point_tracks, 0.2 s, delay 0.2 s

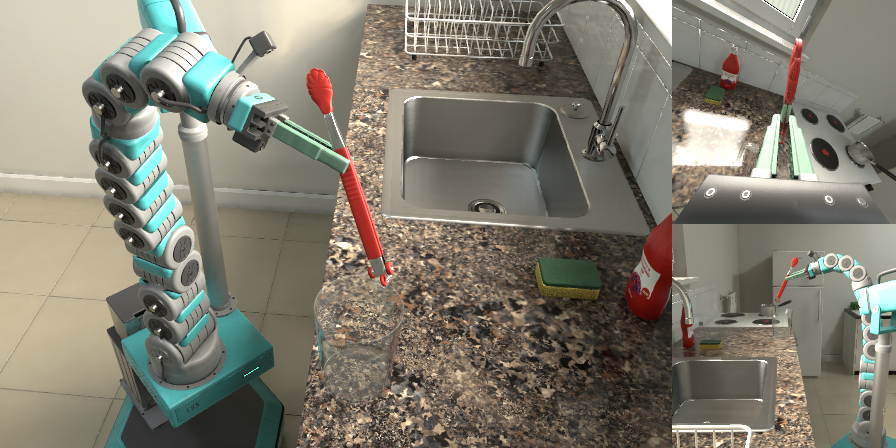R 6 -77 765, 86 49 -10, -26 27 -93, 10. Camera 1659, 1 -77 -63
0: (256.6, 114.0, 0.777)
1: (342.6, 158.2, 0.779)
2: (336.3, 162.6, 0.751)

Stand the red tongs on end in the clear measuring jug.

0: (214.9, 128.1, 0.747)
1: (303.5, 174.8, 0.746)
2: (295.6, 183.8, 0.731)
